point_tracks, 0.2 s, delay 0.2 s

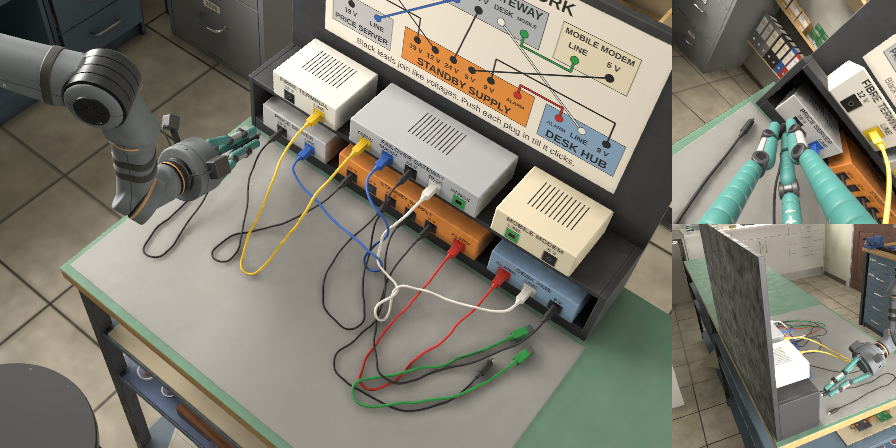R -164 -161 1614, 53 -39 75, 23 -79 -57, 13. Base. Camera 1257, 4 -60 -80
0: (207.3, 158.8, 1.523)
1: (246.4, 144.9, 1.623)
2: (249.5, 130.0, 1.604)
base: (0.000, 0.000, 0.000)

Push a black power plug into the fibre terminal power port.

0: (208.4, 150.1, 1.491)
1: (250.0, 134.1, 1.586)
2: (252.1, 124.8, 1.574)
